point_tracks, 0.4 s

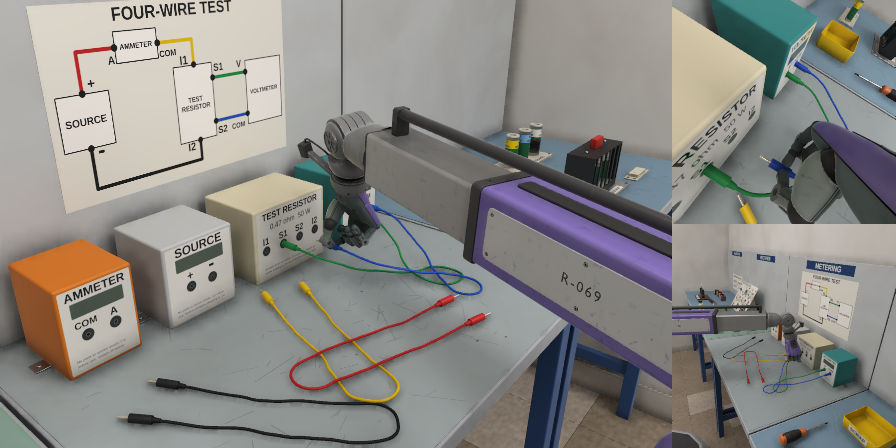R -6 48 1088, -41 90 16, 57 11 81, 0, tips 18 37 105, 20 55 103, 7 32 70, -8 29 65, -17 31 57. Base. Camera 532, 0 -92 -40
0: (359.4, 188.9, 1.069)
1: (328.1, 249.7, 1.080)
2: (334.6, 250.6, 1.096)
3: (0.018, 0.037, 0.105)
4: (0.020, 0.055, 0.103)
5: (0.007, 0.032, 0.070)
6: (-0.008, 0.029, 0.065)
7: (-0.017, 0.031, 0.057)
base: (0.000, 0.000, 0.000)

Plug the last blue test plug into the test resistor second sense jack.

0: (357.2, 190.2, 1.072)
1: (326.1, 250.8, 1.083)
2: (332.5, 251.7, 1.099)
3: (0.021, 0.060, 0.086)
4: (0.024, 0.035, 0.085)
6: (-0.008, 0.029, 0.064)
7: (-0.016, 0.030, 0.058)
